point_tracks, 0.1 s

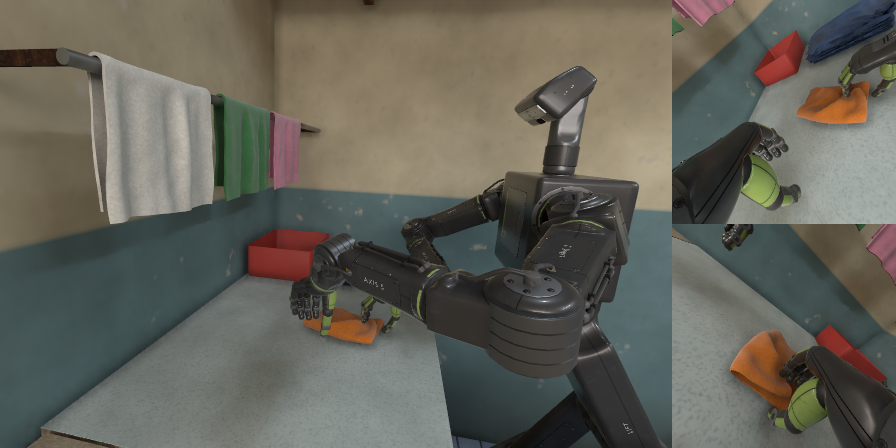R 110 278 934, -35 89 30, -88 -42 23, 44, tips 15 17 124, 21 78 126, 4 75 125, -13 76 122, -28 78 109. L -37 210 716, -7 96 29, 39 29 -87, 49, tips 14 -15 125, 21 -79 125, 4 -79 125, -13 -80 121, -28 -82 109. Base. Camera 487, 4 -98 -21
0: (391.6, 286.9, 0.898)
1: (384.8, 328.0, 0.927)
2: (364.2, 316.8, 0.942)
3: (0.015, 0.017, 0.124)
4: (0.021, 0.078, 0.126)
5: (0.004, 0.075, 0.125)
6: (-0.013, 0.076, 0.122)
7: (-0.028, 0.078, 0.109)
10: (320.6, 269.5, 0.681)
11: (323.5, 330.0, 0.685)
12: (312.2, 312.3, 0.746)
13: (0.014, -0.015, 0.125)
14: (0.021, -0.079, 0.125)
15: (0.004, -0.079, 0.125)
16: (-0.013, -0.080, 0.121)
17: (-0.028, -0.082, 0.109)
base: (0.000, 0.000, 0.000)

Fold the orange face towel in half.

0: (391.1, 287.6, 0.897)
1: (383.0, 328.0, 0.928)
2: (365.1, 318.3, 0.940)
3: (0.015, 0.021, 0.124)
4: (0.021, 0.072, 0.126)
5: (0.004, 0.070, 0.125)
6: (-0.013, 0.071, 0.122)
7: (-0.028, 0.073, 0.109)
10: (320.6, 269.6, 0.681)
11: (323.4, 330.0, 0.685)
12: (312.1, 312.4, 0.746)
13: (0.015, -0.015, 0.125)
15: (0.004, -0.080, 0.125)
17: (-0.027, -0.081, 0.109)
